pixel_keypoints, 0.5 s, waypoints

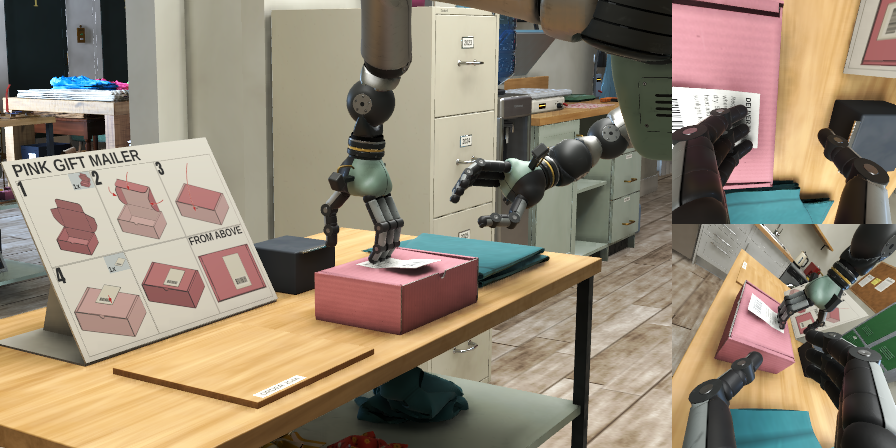R 235 -33 1786, -81 35 -48, -54 -77 34, 49, tips 0 -34 145, 23 33 147, 0 32 147, -23 32 146. L 33 33 1716, -9 97 24, -81 -21 55, 80, tips 0 49 145, 23 -49 146, 0 -48 147, -23 -45 147. Camera 433, 0 -98 -18

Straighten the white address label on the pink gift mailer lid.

R686435500648495500623445501t500499500i500500500m500500500r500500500 L535424493502520493550542495t500500500i500502500m500502500r500497500
